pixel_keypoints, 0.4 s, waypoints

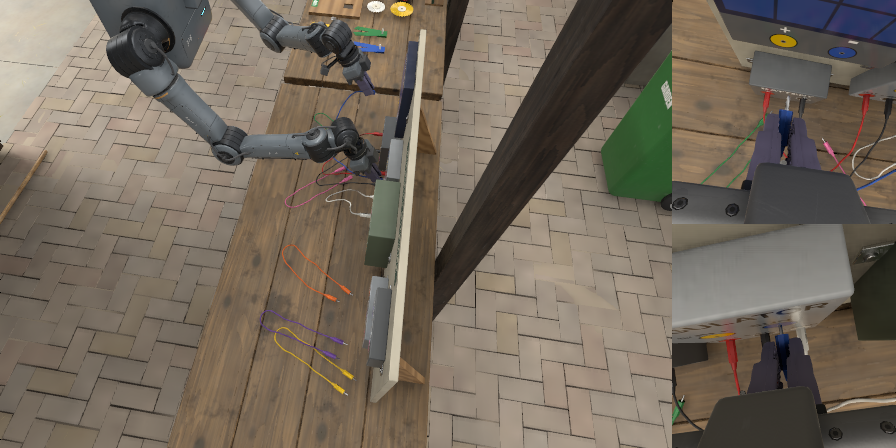R 125 -151 1269, 49 48 72, -16 87 -47, 11. L 105 -435 1299, 49 48 73, -16 87 -46, 11. Base. Camera 1242, 0 -48 -88

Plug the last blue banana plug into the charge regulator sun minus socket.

R524392498542423496541431500 L514255500531301502532295498 B500500500
